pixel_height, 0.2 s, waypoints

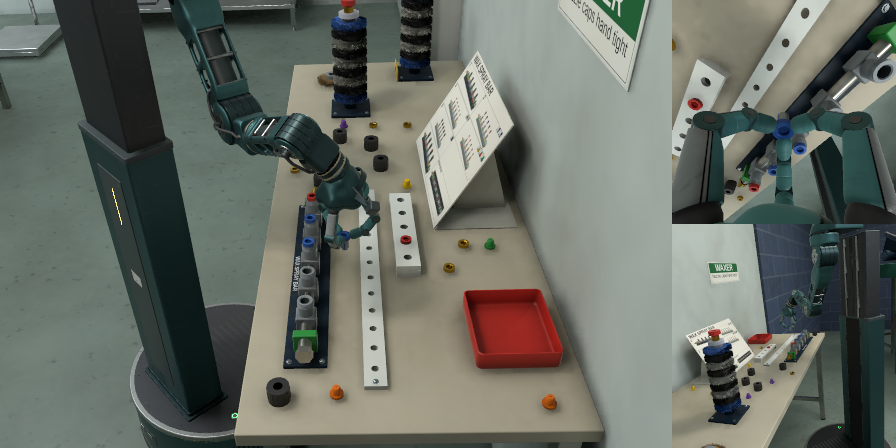R -10 764 1022, 1 100 0, -99 1 -12, 19, tips 0 -18 135, 15 9 135, -15 9 136. Base. Camera 895, -2 58 81, 100 3 0

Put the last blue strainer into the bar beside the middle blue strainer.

R317244139500500501485t500504498i493496496m507496496 B500500500
